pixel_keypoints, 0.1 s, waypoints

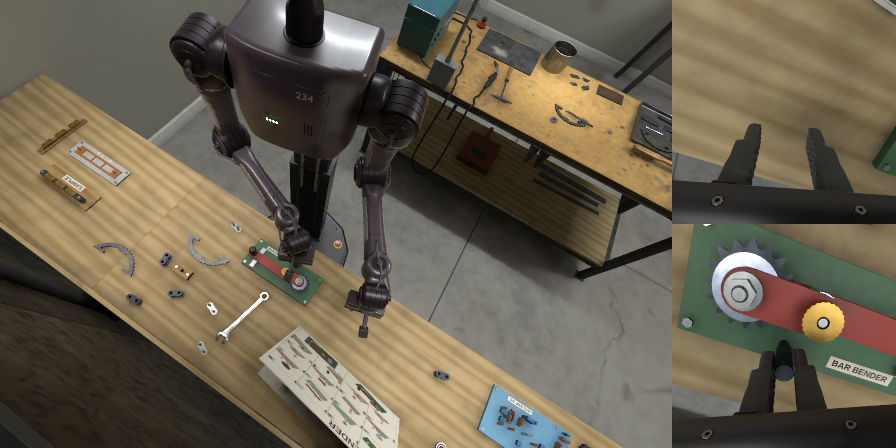R -136 135 1147, -12 41 90, -98 -17 -5, 14. L 75 273 1062, -11 41 90, -95 -31 3, 38. Base. Camera 1967, 11 -42 -90

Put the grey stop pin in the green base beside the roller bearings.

R460539508463558507456557507 L530615500514623500531631500 B500500500
